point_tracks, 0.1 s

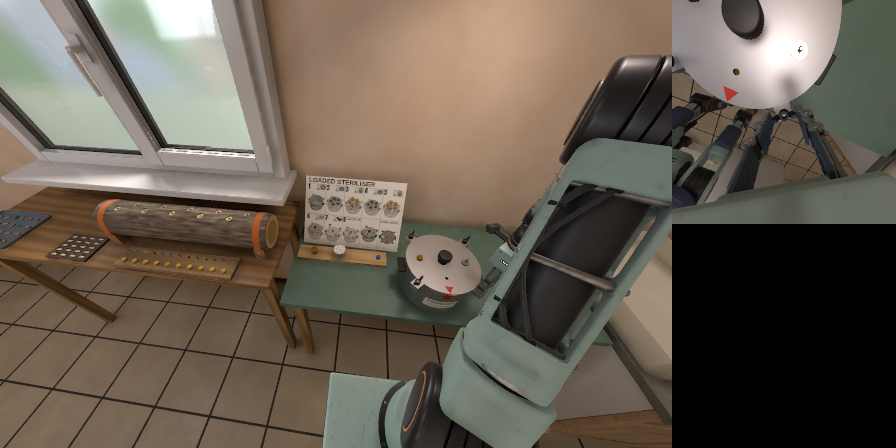R 453 183 676, 0 70 71, 83 -39 39, 41. Base. Camera 798, 0 -70 -71
0: (506.8, 260.5, 0.591)
1: (479.3, 288.8, 0.665)
2: (490.8, 278.8, 0.688)
base: (0.000, 0.000, 0.000)

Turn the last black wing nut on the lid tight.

0: (506.8, 260.5, 0.591)
1: (479.9, 288.2, 0.666)
2: (490.3, 279.4, 0.687)
